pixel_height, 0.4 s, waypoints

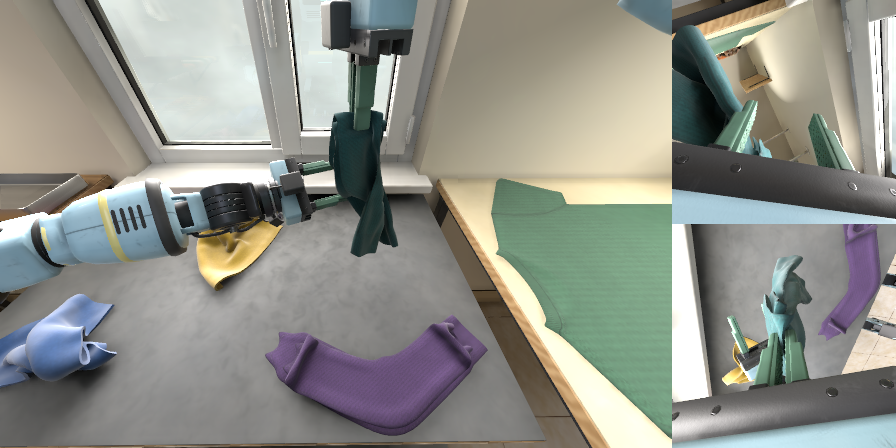R 32 103 322, 1 100 0, 38 -1 -92, 6. L 5 240 382, 92 0 39, -33 -55 77, 59. Base. Head 0 43. Camera 608, 0 68 73, 100 0 0

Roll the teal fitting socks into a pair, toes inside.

R358118504500500500498 L337180368500500500500 B499500500
